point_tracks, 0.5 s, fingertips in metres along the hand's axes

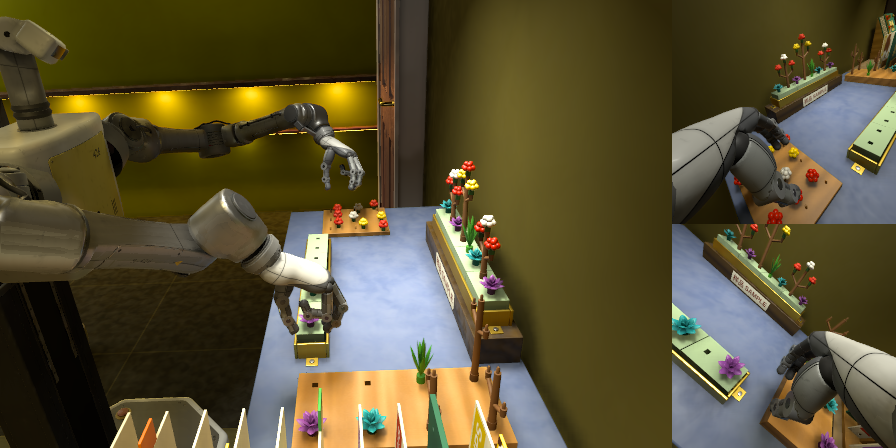R -43 165 795, 5 91 41, 99 -10 11, 38, tips 14 24 134, 25 78 136, 7 78 135, -11 43 71. L 11 -111 1366, -5 100 0, -91 -4 42, 62, tips 12 -12 134, 25 -89 136, 7 -90 135, -11 -44 71. Base. Camera 586, -5 -91 -42
0: (303.6, 259.0, 0.745)
1: (291.6, 324.4, 0.792)
2: (326.3, 320.1, 0.798)
3 thumb: (0.014, 0.024, 0.134)
4 index: (0.025, 0.078, 0.136)
5 middle: (0.007, 0.078, 0.135)
6 ring: (-0.011, 0.043, 0.071)
10: (340.7, 142.4, 1.366)
11: (325.9, 184.2, 1.383)
12: (351.9, 184.4, 1.349)
13 thumb: (0.012, -0.012, 0.134)
14 index: (0.025, -0.089, 0.136)
15 middle: (0.007, -0.090, 0.135)
16 ring: (-0.011, -0.044, 0.071)
base: (0.000, 0.000, 0.000)

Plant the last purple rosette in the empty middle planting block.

0: (301.3, 308.7, 0.640)
1: (287.7, 380.3, 0.687)
2: (327.5, 374.9, 0.693)
4 index: (0.025, 0.078, 0.135)
10: (340.7, 141.5, 1.373)
11: (325.9, 183.0, 1.391)
12: (351.8, 183.3, 1.357)
13 thumb: (0.013, -0.012, 0.134)
